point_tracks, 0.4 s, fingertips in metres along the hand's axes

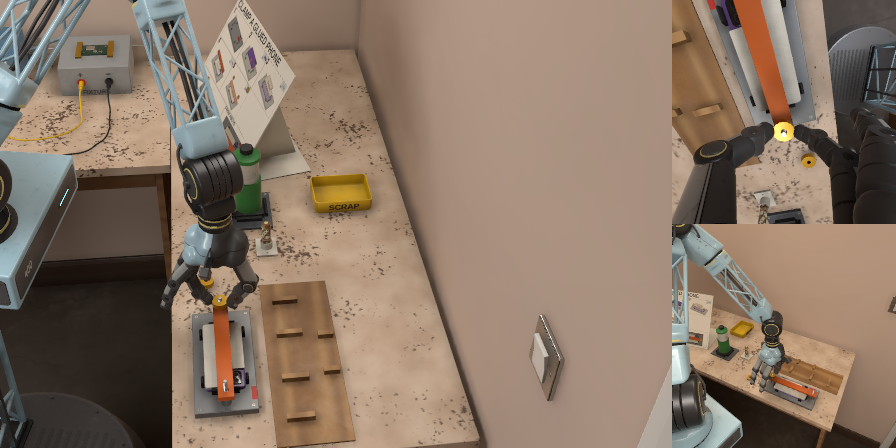R -219 137 1689, -4 78 62, -99 -13 10, 24, tips 0 -25 175, 30 94 177, 0 22 178, -30 95 176. Camera 2114, 4 -77 -64
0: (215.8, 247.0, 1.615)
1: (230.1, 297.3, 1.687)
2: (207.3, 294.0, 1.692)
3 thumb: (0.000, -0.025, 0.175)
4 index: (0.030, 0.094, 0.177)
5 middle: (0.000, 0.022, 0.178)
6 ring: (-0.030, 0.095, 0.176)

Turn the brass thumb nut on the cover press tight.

0: (215.5, 245.4, 1.612)
1: (230.4, 295.7, 1.685)
2: (206.9, 292.9, 1.689)
3 thumb: (0.000, -0.026, 0.175)
5 middle: (0.000, 0.023, 0.178)
6 ring: (-0.030, 0.094, 0.176)
